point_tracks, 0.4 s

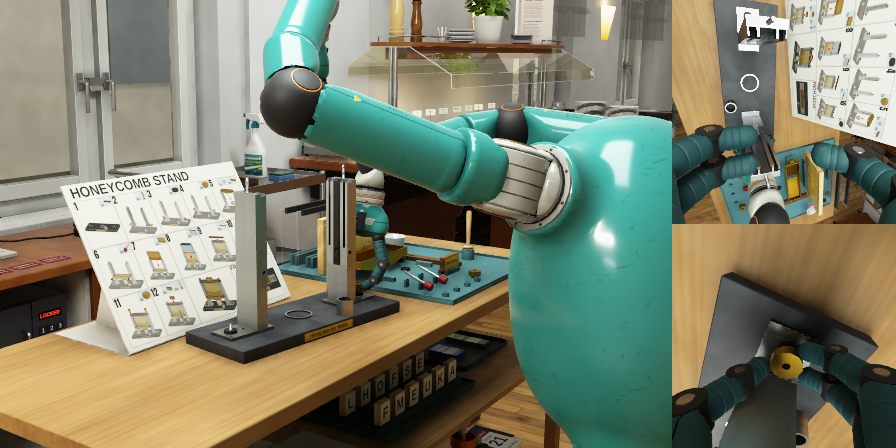R 40 108 1655, -14 99 3, 96 15 -26, 22, tips 0 -20 145, 12 20 146, -12 19 146. L -71 -169 1464, -19 88 43, -69 -43 58, 38, tips 0 28 129, 12 -27 131, -12 -27 131. Base. Camera 480, 0 -98 -19
0: (364.8, 217.5, 1.651)
1: (345.2, 277.9, 1.660)
2: (366.5, 281.5, 1.649)
3: (0.000, -0.020, 0.145)
4: (0.012, 0.020, 0.146)
5: (-0.012, 0.019, 0.146)
10: (305.7, 54.2, 1.413)
11: (281.9, 116.8, 1.480)
12: (304.9, 129.2, 1.447)
13: (0.000, 0.028, 0.129)
14: (0.012, -0.027, 0.131)
15: (-0.012, -0.027, 0.131)
base: (0.000, 0.000, 0.000)

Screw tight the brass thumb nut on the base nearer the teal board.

0: (365.0, 217.8, 1.651)
1: (349.9, 279.0, 1.657)
2: (362.0, 280.9, 1.653)
3: (0.000, -0.007, 0.140)
4: (0.012, 0.010, 0.143)
5: (-0.012, 0.010, 0.143)
10: (305.7, 54.2, 1.412)
11: (281.9, 116.7, 1.480)
12: (304.8, 129.1, 1.447)
